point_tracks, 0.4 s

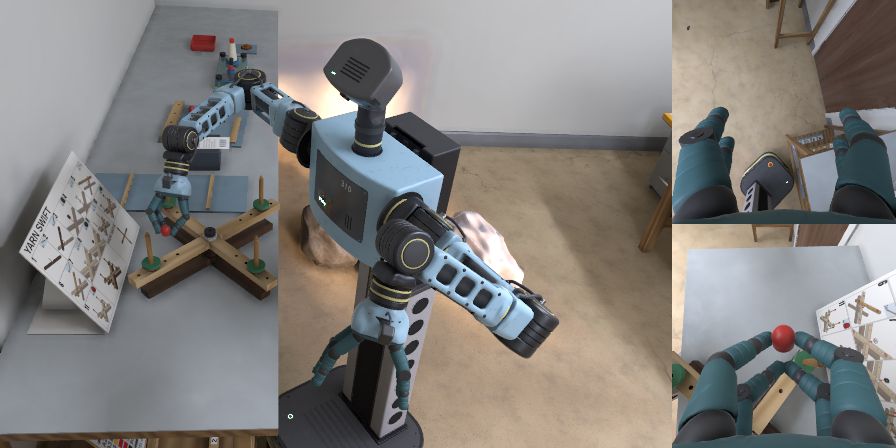R -411 12 1520, -15 99 3, -99 -15 -6, 18, tips 19 -17 131, 19 17 131, -19 6 130, -19 -6 130. L 37 240 936, -27 94 19, -96 -27 -3, 112, tips 19 66 131, 19 -66 131, -19 -66 131, -19 66 131. Base. Camera 1196, 7 -79 -61
0: (173.6, 179.2, 1.517)
1: (174.2, 229.1, 1.521)
2: (158.6, 226.7, 1.519)
3: (0.019, -0.017, 0.131)
4: (0.019, 0.017, 0.131)
5: (-0.019, 0.006, 0.130)
6: (-0.019, -0.006, 0.130)
10: (383.1, 309.5, 0.913)
11: (317.7, 371.2, 0.934)
12: (402.0, 394.5, 0.938)
13: (0.019, 0.066, 0.131)
14: (0.019, -0.066, 0.131)
15: (-0.019, -0.066, 0.131)
16: (-0.019, 0.066, 0.131)
base: (0.000, 0.000, 0.000)

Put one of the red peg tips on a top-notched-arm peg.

0: (166.4, 167.3, 1.558)
1: (159.4, 212.9, 1.521)
2: (150.2, 211.5, 1.522)
3: (0.019, -0.012, 0.130)
4: (0.019, 0.008, 0.127)
5: (-0.019, 0.000, 0.128)
6: (-0.019, 0.000, 0.128)
10: (383.1, 309.7, 0.913)
11: (317.7, 371.3, 0.933)
12: (402.0, 394.6, 0.938)
